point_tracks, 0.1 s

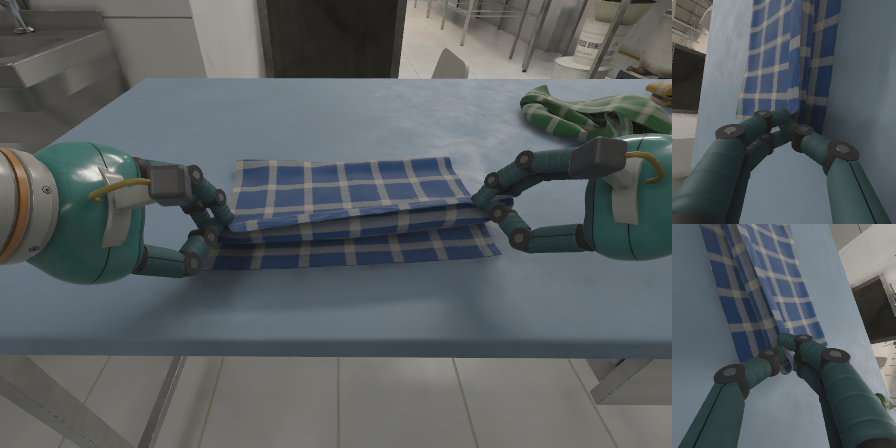R 159 -20 331, -48 -2 88, 21 -97 10, 0, tips 0 -1 144, 12 1 146, -12 3 147. L -120 -3 316, 33 4 94, 12 99 -8, 0, tips 0 5 144, 12 -2 146, -12 0 145. Base. Head 0 40. Camera 1054, 0 -76 -64
0: (651.4, 195.8, 0.226)
1: (491.9, 212.2, 0.331)
2: (495.2, 193.0, 0.332)
3: (0.000, -0.001, 0.144)
4: (0.012, 0.001, 0.146)
5: (-0.012, 0.003, 0.147)
10: (75.8, 210.9, 0.202)
11: (210.7, 230.7, 0.315)
12: (208.8, 210.0, 0.317)
13: (0.000, 0.005, 0.144)
14: (0.012, -0.002, 0.146)
15: (-0.012, 0.000, 0.145)
base: (0.000, 0.000, 0.000)
head: (-0.002, 0.700)

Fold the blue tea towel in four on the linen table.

0: (648.9, 212.7, 0.231)
1: (493.4, 223.8, 0.336)
2: (496.6, 204.8, 0.338)
3: (0.000, 0.021, 0.130)
4: (0.012, -0.017, 0.136)
5: (-0.012, -0.017, 0.136)
10: (79.2, 229.5, 0.207)
11: (209.6, 242.8, 0.320)
12: (207.8, 222.4, 0.322)
13: (0.000, -0.017, 0.131)
14: (0.012, 0.016, 0.136)
15: (-0.012, 0.016, 0.136)
